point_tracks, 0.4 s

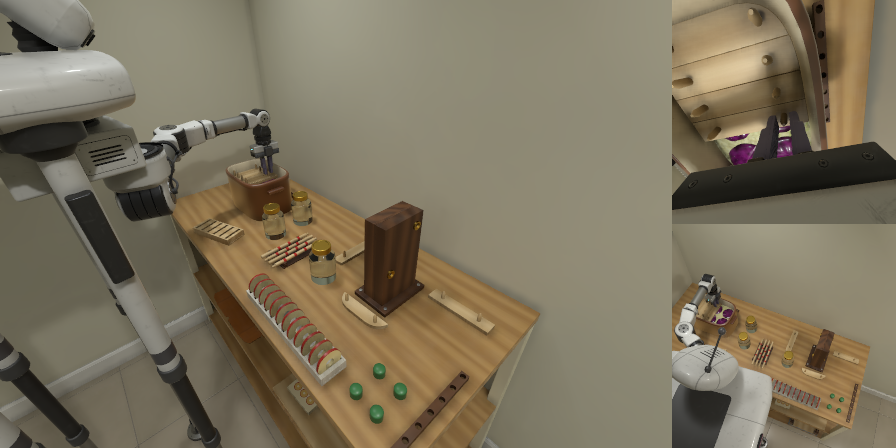R -297 -233 1362, 4 86 51, 77 -35 53, 17. Base. Camera 1456, -4 -85 -53
0: (262.6, 142.4, 1.301)
1: (263.2, 170.8, 1.352)
2: (270.6, 168.6, 1.372)
base: (0.000, 0.000, 0.000)

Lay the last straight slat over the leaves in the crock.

0: (264.0, 127.1, 1.240)
1: (264.7, 157.3, 1.293)
2: (272.7, 155.2, 1.311)
